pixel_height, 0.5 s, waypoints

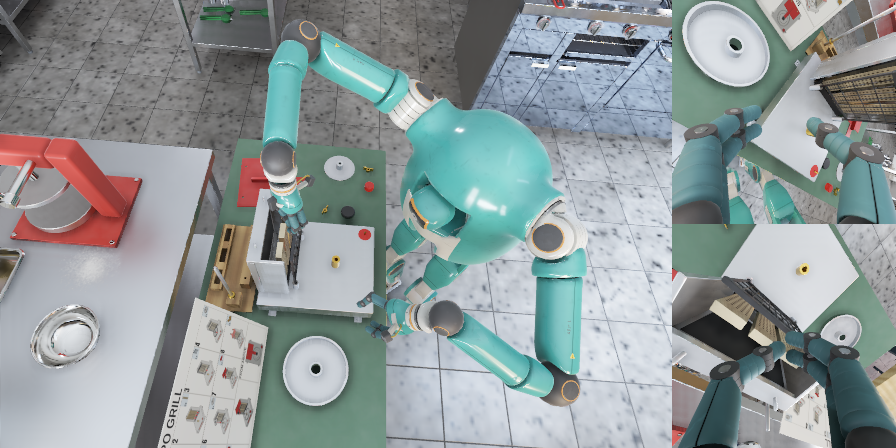R -70 851 461, 7 99 -12, 67 -13 -73, 0, tips 0 -7 143, 12 10 145, -12 9 145. L 133 952 253, -60 77 21, -46 -55 70, 50, tips 0 34 146, 12 -33 147, -12 -33 147. Base. Camera 1174, 5 88 48, 100 -5 0

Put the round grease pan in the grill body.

R281235322514570500508t500494502i500503501m500503501 L367315223500500500501t500500500i500499500m500499500 B500500500
